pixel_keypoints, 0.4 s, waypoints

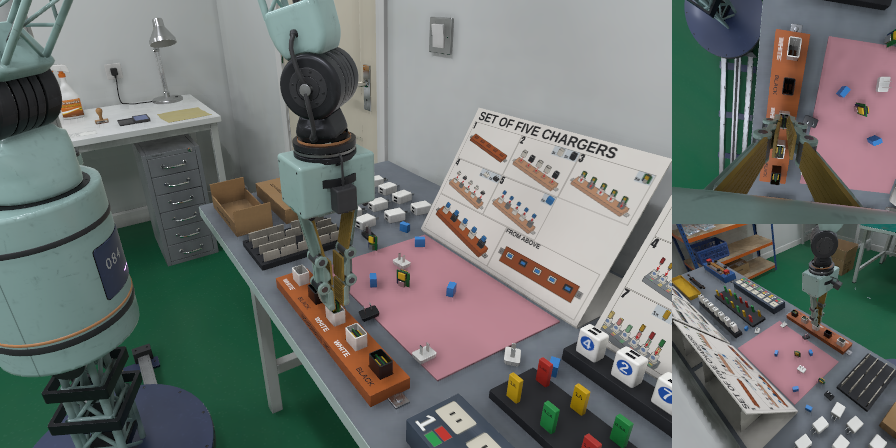R -3 112 801, 5 89 45, 88 -26 40, 13. Base. Camera 536, -5 -89 -45

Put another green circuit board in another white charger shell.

R493509504493608507503602501 B500500500
